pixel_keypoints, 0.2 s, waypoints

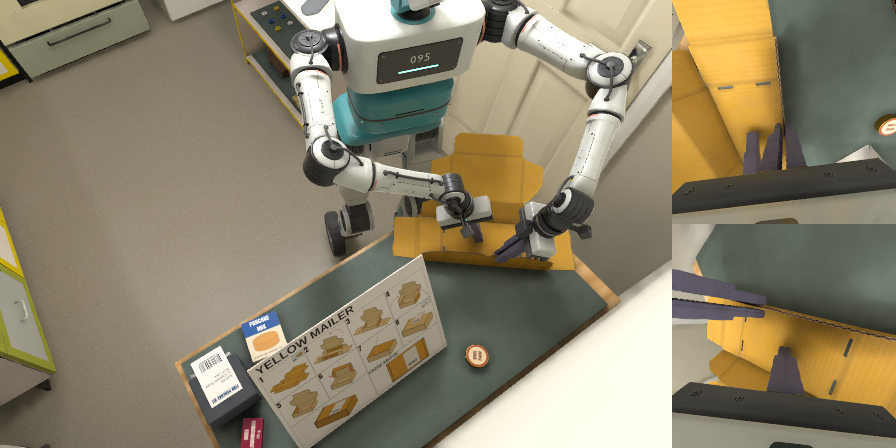R 387 35 1260, 48 44 76, -88 21 43, 0. L 424 82 1187, -29 46 84, -6 87 -49, 7. Base. Camera 1961, -3 -49 -87

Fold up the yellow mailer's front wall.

R627495511643523511635525510 L695514500667563492663528508 B500500500
